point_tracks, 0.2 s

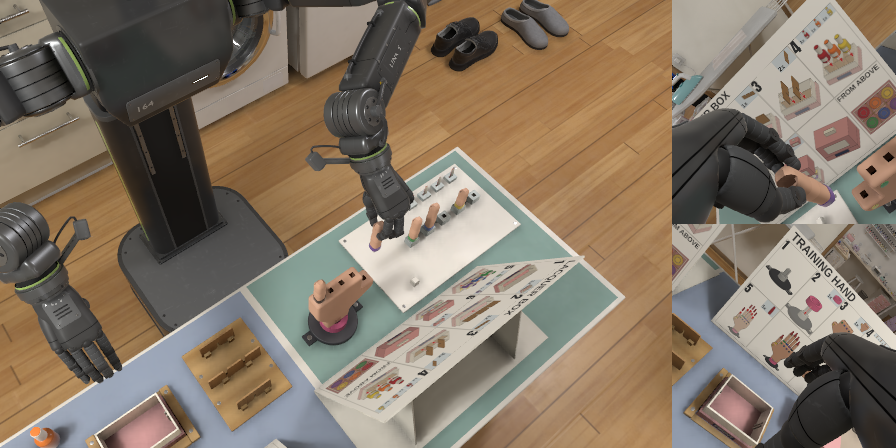R -343 169 865, -4 53 85, 62 68 -39, 81, tips 13 -10 103, 18 89 104, 3 90 105, -11 90 102, -24 88 86. L 71 5 976, -4 53 85, -62 -68 39, 12, tips 13 -27 104, 21 -51 105, 6 -52 106, -9 -36 47, -18 -35 43. Base. Camera 1880, 4 -53 -85
0: (68.7, 305.7, 0.763)
1: (80.4, 314.4, 0.884)
2: (113.1, 367.1, 0.845)
3: (0.013, -0.010, 0.103)
4: (0.018, 0.089, 0.104)
5: (0.003, 0.090, 0.105)
6: (-0.011, 0.090, 0.102)
7: (-0.024, 0.088, 0.086)
10: (386.6, 182.9, 0.874)
11: (372.1, 219.3, 0.983)
12: (384.9, 232.7, 0.970)
13: (0.013, -0.027, 0.104)
14: (0.021, -0.051, 0.105)
15: (0.006, -0.052, 0.106)
16: (-0.009, -0.036, 0.047)
17: (-0.018, -0.035, 0.043)
base: (0.000, 0.000, 0.000)

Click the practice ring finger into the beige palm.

0: (68.4, 306.0, 0.763)
1: (80.2, 314.6, 0.884)
2: (112.9, 367.3, 0.845)
10: (354.5, 205.4, 0.846)
11: (345.5, 243.3, 0.952)
12: (353.5, 252.2, 0.944)
13: (0.014, -0.045, 0.098)
14: (0.018, -0.042, 0.102)
15: (0.005, -0.043, 0.101)
17: (-0.018, -0.034, 0.044)
